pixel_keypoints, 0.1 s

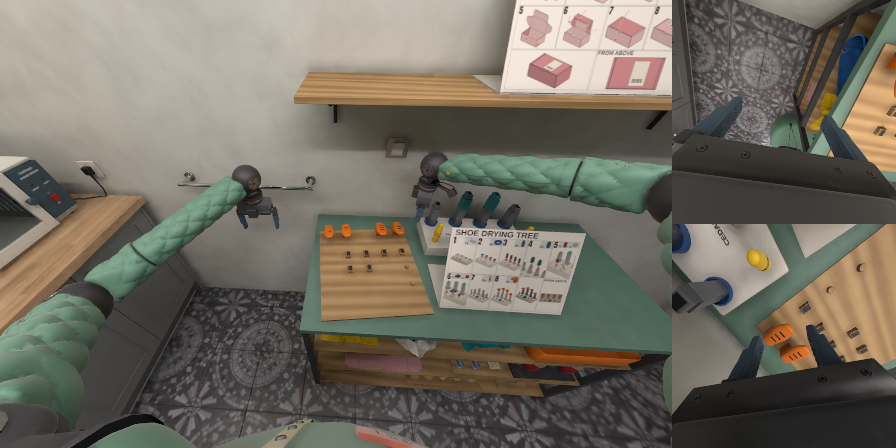R 325 -43 913, 0 71 70, -35 65 -67, 61. L -285 5 887, 0 72 70, 100 0 0, 110. Base. Camera 1629, 0 -71 -70

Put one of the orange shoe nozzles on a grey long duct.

R585446514580475510575492516 L417464499 B500500500
